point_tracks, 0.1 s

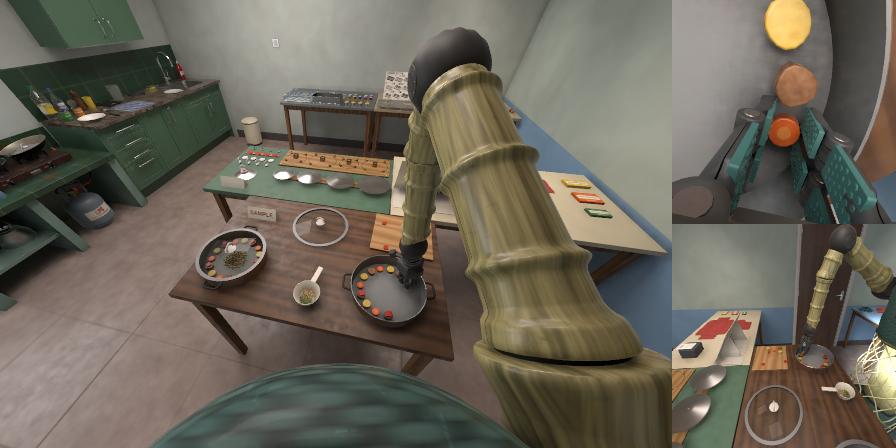R 285 221 889, 16 67 73, 84 -48 25, 25. Camera 803, 0 -72 -69
0: (409.3, 262.5, 0.801)
1: (402.4, 281.9, 0.883)
2: (411.1, 275.8, 0.894)

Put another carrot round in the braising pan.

0: (409.1, 262.4, 0.801)
1: (400.8, 282.8, 0.880)
2: (412.3, 274.6, 0.896)
